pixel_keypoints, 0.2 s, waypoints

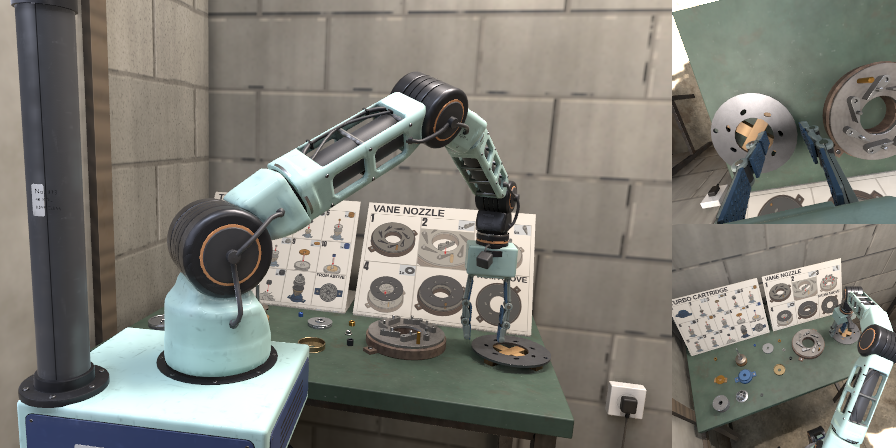R 309 219 1106, -3 98 18, -99 -6 16, 55. Base. Camera 452, 4 -98 -17

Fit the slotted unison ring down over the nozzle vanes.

R651572500665658500628654500
